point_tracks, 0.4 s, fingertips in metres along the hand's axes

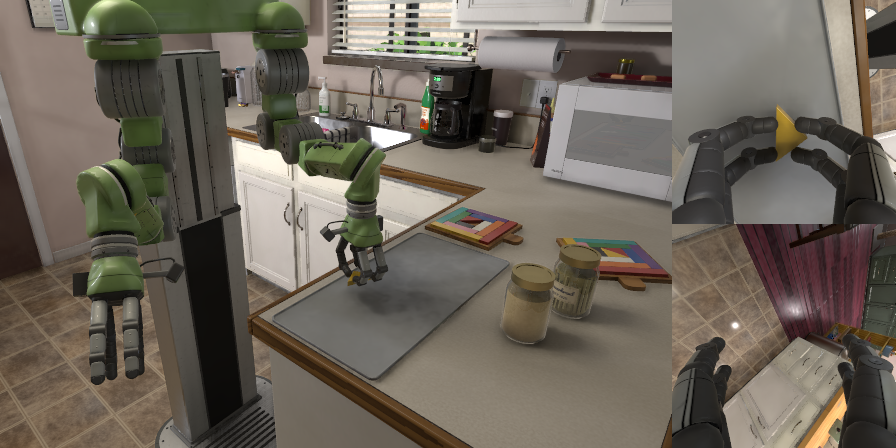R -286 193 621, 16 96 -23, 33 -27 -91, 126, tips 18 -74 147, 18 74 147, -18 74 147, -18 -74 147. L 51 115 987, 0 91 40, -47 -35 81, 15, tips 19 18 131, 18 -14 131, -18 -14 131, -18 16 131. Base. Camera 1517, 0 -91 -41
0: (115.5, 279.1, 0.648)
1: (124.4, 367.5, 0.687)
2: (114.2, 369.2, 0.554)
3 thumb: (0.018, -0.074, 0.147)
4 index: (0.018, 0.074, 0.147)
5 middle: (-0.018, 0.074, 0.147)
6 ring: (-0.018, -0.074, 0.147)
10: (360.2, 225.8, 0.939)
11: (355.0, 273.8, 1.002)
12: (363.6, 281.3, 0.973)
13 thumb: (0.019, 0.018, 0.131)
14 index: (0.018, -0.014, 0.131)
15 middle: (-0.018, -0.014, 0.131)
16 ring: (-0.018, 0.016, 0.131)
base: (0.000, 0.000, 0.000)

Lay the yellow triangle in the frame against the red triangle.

0: (115.6, 279.1, 0.648)
1: (124.5, 367.5, 0.687)
2: (114.3, 369.3, 0.554)
10: (384.6, 215.9, 0.977)
11: (379.0, 264.5, 1.032)
12: (386.4, 267.6, 1.019)
13 thumb: (0.019, 0.013, 0.127)
14 index: (0.018, -0.005, 0.126)
15 middle: (-0.018, -0.005, 0.126)
16 ring: (-0.018, 0.005, 0.126)
